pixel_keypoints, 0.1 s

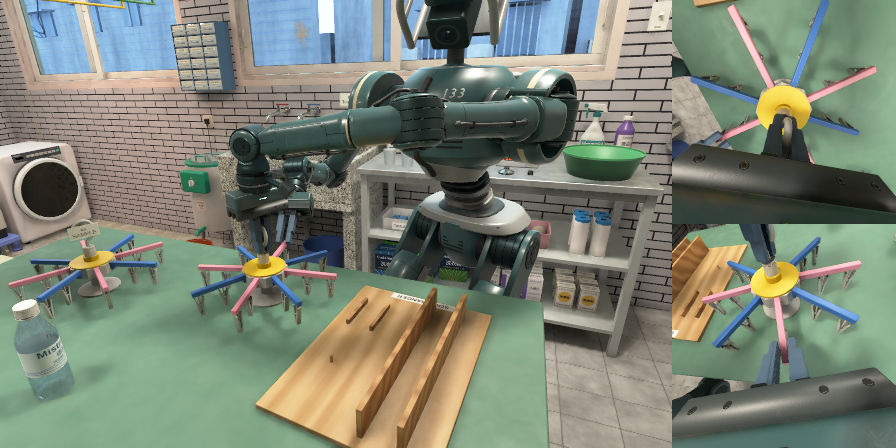R -124 37 977, -10 88 -46, -98 -3 17, 12. L -149 44 834, 4 93 37, -77 26 -58, 7. Base. Camera 462, -4 -93 -37

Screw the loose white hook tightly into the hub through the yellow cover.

R455458500 L420446500421533505431529496 B500500500
